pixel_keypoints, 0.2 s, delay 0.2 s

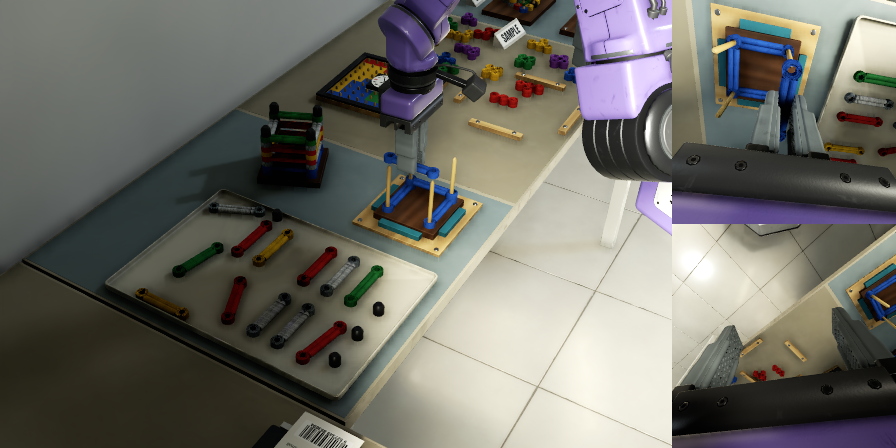R 388 -244 1249, 0 79 62, -88 29 -37, 94. L 108 -93 1281, 3 80 60, -54 52 -66, 14. Base. Camera 1622, 0 -79 -62

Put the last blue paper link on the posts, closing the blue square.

R789130500 L574316513568432514577418511 B500500500
